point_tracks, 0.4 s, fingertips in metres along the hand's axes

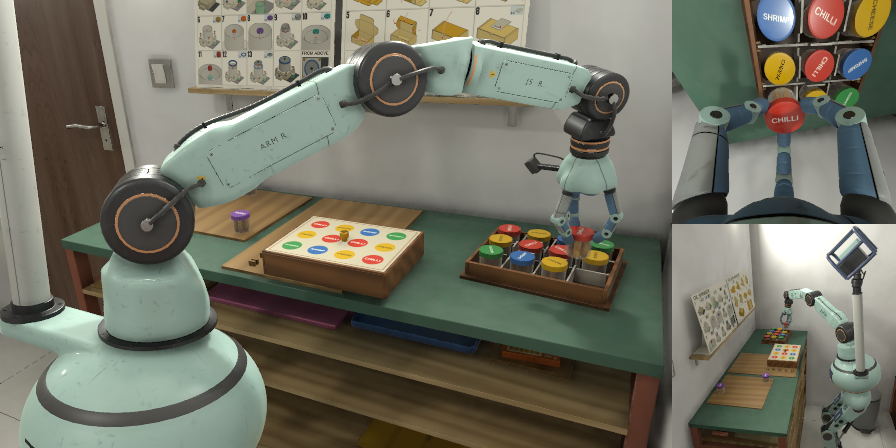R 432 14 1013, 11 88 46, 89 -29 34, 40, tips 0 -27 146, 25 14 146, -24 14 147. Base. Camera 535, -5 -93 -37
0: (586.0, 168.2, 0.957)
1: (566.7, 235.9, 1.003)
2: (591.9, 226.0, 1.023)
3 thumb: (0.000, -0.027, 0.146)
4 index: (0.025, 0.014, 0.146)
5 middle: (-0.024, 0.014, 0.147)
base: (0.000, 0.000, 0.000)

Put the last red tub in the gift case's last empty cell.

0: (596.1, 178.9, 0.955)
1: (580.1, 245.0, 1.003)
2: (598.9, 237.3, 1.018)
3 thumb: (0.000, -0.013, 0.141)
4 index: (0.005, 0.004, 0.138)
5 middle: (-0.005, 0.004, 0.139)
